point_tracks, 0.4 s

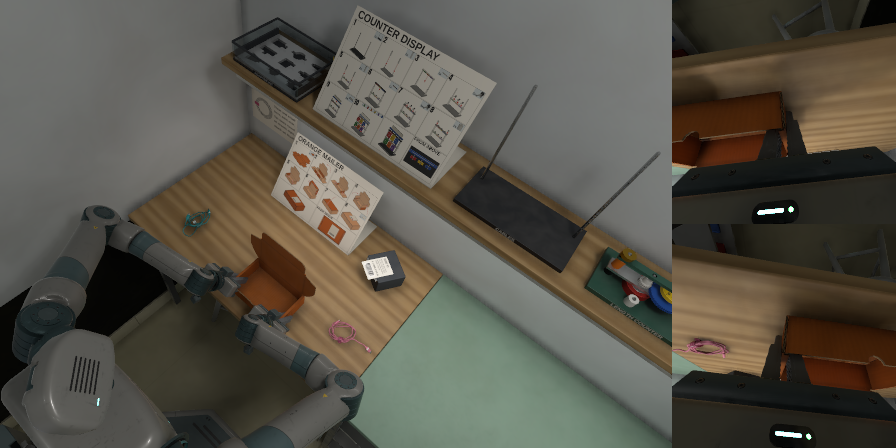R -172 325 1546, 31 7 95, -76 -58 29, 9. L -339 198 1612, 31 8 95, -76 -57 30, 9. Base. Camera 2308, 11 -56 -82
0: (270.1, 321.3, 1.433)
1: (288.7, 319.0, 1.542)
2: (282.6, 313.6, 1.551)
10: (223.3, 278.8, 1.498)
11: (238.7, 275.1, 1.616)
12: (244.2, 280.0, 1.607)
base: (0.000, 0.000, 0.000)

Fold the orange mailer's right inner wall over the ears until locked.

0: (270.2, 321.2, 1.435)
1: (290.7, 320.9, 1.542)
2: (280.7, 312.1, 1.556)
10: (223.3, 278.8, 1.499)
11: (236.9, 273.6, 1.619)
12: (246.2, 281.6, 1.605)
